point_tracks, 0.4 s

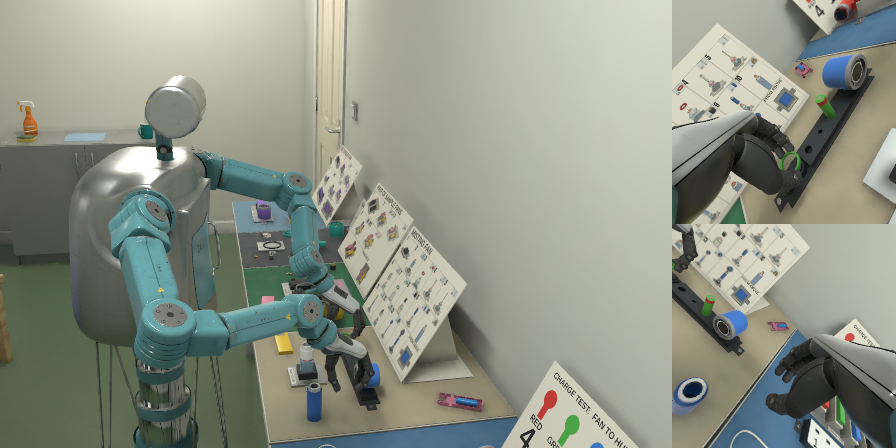R 24 342 1389, -2 94 33, 96 -7 26, 28, tips 16 25 124, 24 68 125, 6 68 125. L 23 293 1723, -1 94 34, -99 -5 11, 27, tips 15 -25 124, 24 -66 126, 6 -68 125. Base. Camera 920, 2 -94 -34
0: (347.6, 333.7, 1.349)
1: (335.3, 385.1, 1.382)
2: (356.9, 382.1, 1.395)
3: (0.016, 0.025, 0.124)
4: (0.024, 0.068, 0.125)
5: (0.006, 0.068, 0.125)
10: (344.4, 292.7, 1.683)
11: (334.9, 333.2, 1.726)
12: (352.5, 334.4, 1.721)
13: (0.015, -0.025, 0.124)
14: (0.024, -0.066, 0.126)
15: (0.006, -0.068, 0.125)
base: (0.000, 0.000, 0.000)

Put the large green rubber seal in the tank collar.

0: (347.7, 333.8, 1.349)
1: (335.3, 385.2, 1.382)
2: (357.1, 382.1, 1.395)
4: (0.024, 0.069, 0.125)
10: (322.9, 285.0, 1.615)
11: (316.4, 327.1, 1.659)
12: (328.6, 328.8, 1.652)
13: (0.017, -0.032, 0.123)
14: (0.023, -0.061, 0.124)
15: (0.006, -0.065, 0.124)
